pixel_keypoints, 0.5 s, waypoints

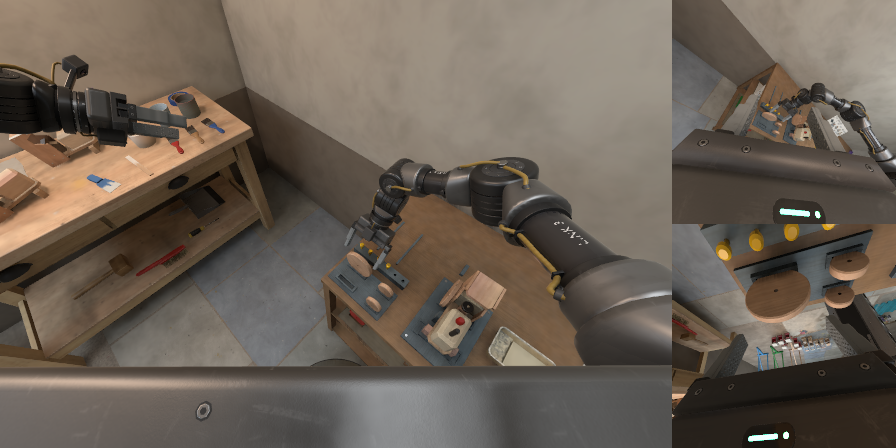R 83 95 790, -35 79 50, 72 57 -40, 110. L -317 -190 485, 75 -7 66, 66 0 -75, 70. Base. Head 0 55. Camera 1623, 0 -57 -82

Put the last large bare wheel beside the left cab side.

R536520589508542580537577585 L255335500 B500500500
